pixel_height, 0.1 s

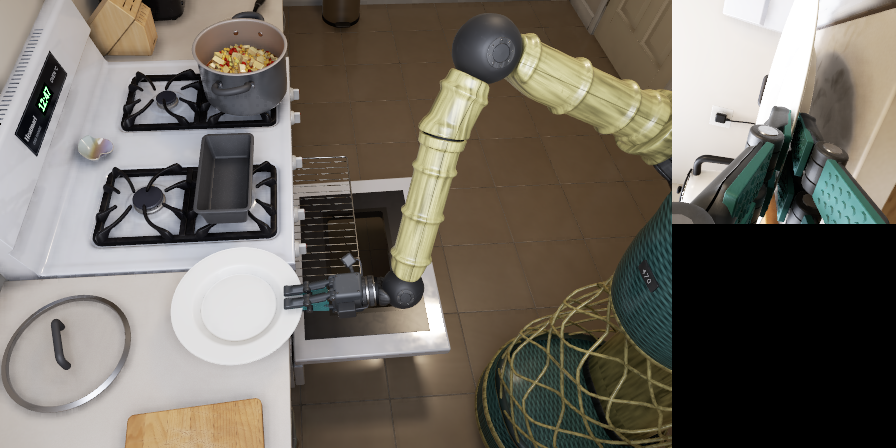R -71 951 492, -99 11 -7, 11 99 0, 4. Camera 1628, 2 81 59, 100 -2 0

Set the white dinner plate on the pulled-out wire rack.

R293297679500500503496
